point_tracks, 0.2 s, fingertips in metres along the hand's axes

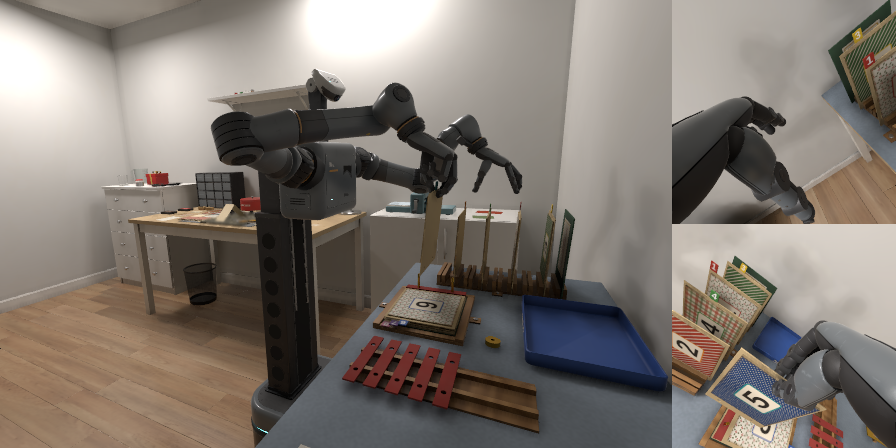R 232 -77 795, 1 97 24, 88 10 -46, 0, tips 17 38 123, 24 53 125, 6 53 124, -13 41 58. L 506 -111 1095, 3 98 19, -89 -6 46, 96, tips 17 13 122, 29 -106 123, 6 -107 125, -18 -107 121. Base. Camera 348, -3 -98 -19
0: (439.1, 135.6, 0.766)
1: (431.6, 189.1, 0.800)
2: (440.5, 189.6, 0.790)
3 thumb: (0.017, 0.038, 0.123)
4 index: (0.024, 0.053, 0.125)
5 middle: (0.006, 0.053, 0.124)
6 ring: (-0.013, 0.041, 0.058)
10: (496.9, 149.3, 1.073)
11: (475.1, 187.7, 1.122)
12: (515.3, 188.2, 1.069)
13 thumb: (0.017, 0.013, 0.122)
14 index: (0.029, -0.106, 0.123)
15 middle: (0.006, -0.107, 0.125)
16 ring: (-0.018, -0.107, 0.121)
base: (0.000, 0.000, 0.000)

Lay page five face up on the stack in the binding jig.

0: (440.3, 137.6, 0.724)
1: (429.4, 192.3, 0.771)
2: (438.3, 193.8, 0.761)
3 thumb: (0.020, 0.061, 0.113)
4 index: (0.023, 0.039, 0.119)
5 middle: (0.006, 0.043, 0.118)
6 ring: (-0.013, 0.042, 0.057)
10: (497.0, 149.4, 1.073)
11: (475.2, 187.8, 1.122)
12: (515.4, 188.3, 1.069)
base: (0.000, 0.000, 0.001)
